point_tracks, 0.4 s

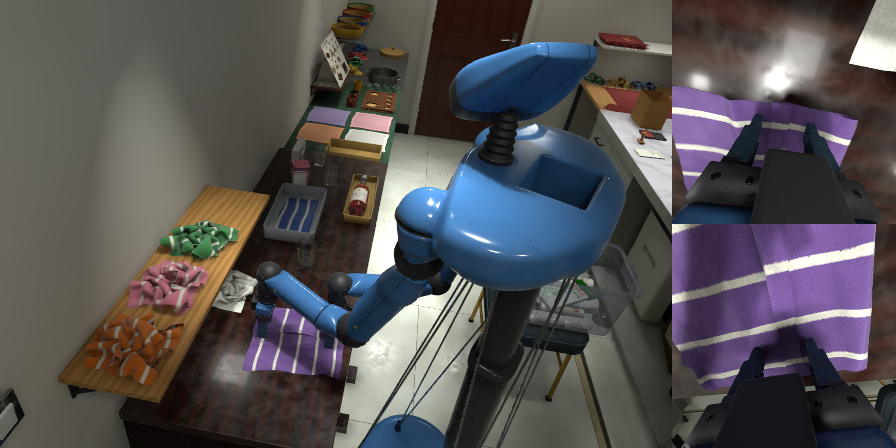R -19 362 1635, -13 81 57, 12 -55 82, 60. L -232 332 1650, -14 82 56, 12 -55 83, 60. Base. Camera 1247, 7 -82 -57
0: (334.1, 308.9, 1.567)
1: (327.5, 345.1, 1.602)
2: (330.8, 326.7, 1.668)
10: (266.0, 298.1, 1.583)
11: (266.4, 316.6, 1.683)
12: (260.7, 334.2, 1.617)
base: (0.000, 0.000, 0.000)

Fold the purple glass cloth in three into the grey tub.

0: (334.6, 304.0, 1.560)
1: (328.0, 340.4, 1.595)
2: (331.2, 322.3, 1.661)
10: (265.7, 293.6, 1.576)
11: (266.1, 312.7, 1.675)
12: (260.4, 330.1, 1.609)
